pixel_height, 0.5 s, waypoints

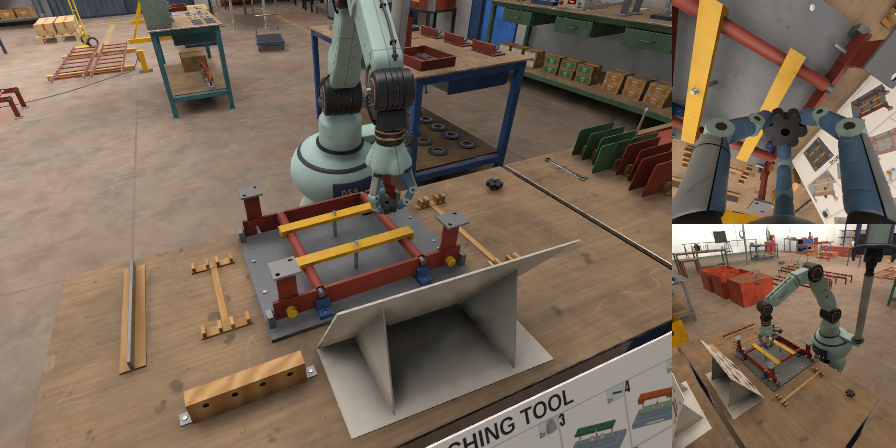R 95 483 749, 0 100 0, 35 0 -94, 35, tips 0 -23 146, 23 14 146, -23 14 146. Base. Camera 676, -2 58 81, 100 4 0

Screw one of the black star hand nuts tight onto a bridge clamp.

R355218159499498501485t500517492i483487491m517486491
